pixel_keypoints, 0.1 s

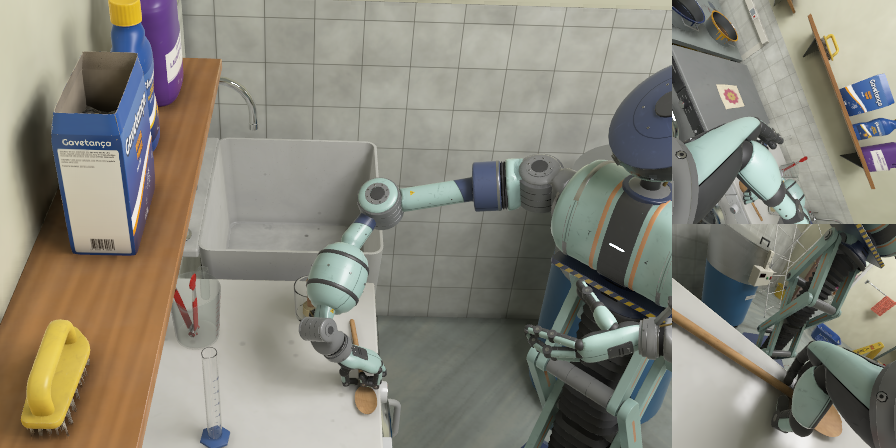R 59 360 2038, -3 79 61, 99 -4 11, 7, tips 17 30 107, 18 62 108, 6 43 75, -10 40 66. L 362 139 1490, -58 -51 64, 75 -63 19, 96, tips 15 12 123, 21 -106 124, 4 -106 125, -13 -107 122. Camera 1508, 3 -80 -60

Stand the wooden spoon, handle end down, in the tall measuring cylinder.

R528682500520739500529738500t500502500i500495500m500500501r500500500 L775690500743591500693660500
